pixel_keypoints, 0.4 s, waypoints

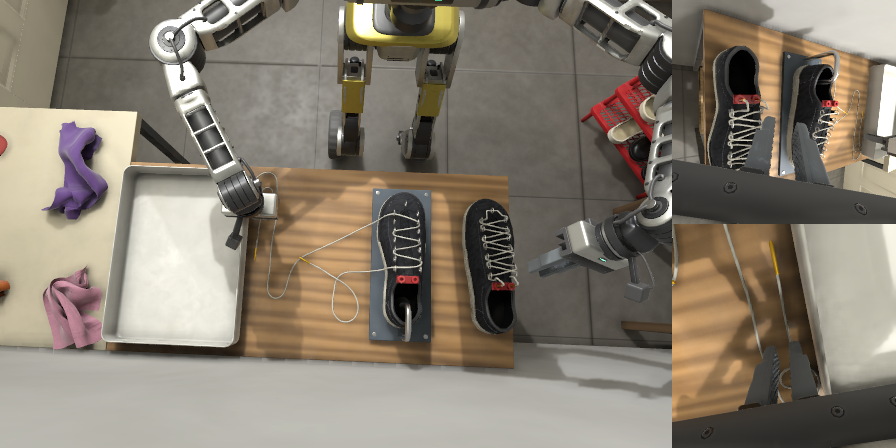R -176 -21 991, 1 18 98, -100 -6 2, 12. L 363 78 762, -51 41 76, -86 -29 -42, 20. Base. Camera 1866, -1 -18 -98

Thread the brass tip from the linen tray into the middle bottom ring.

R412513481431526483416525483 L768526499
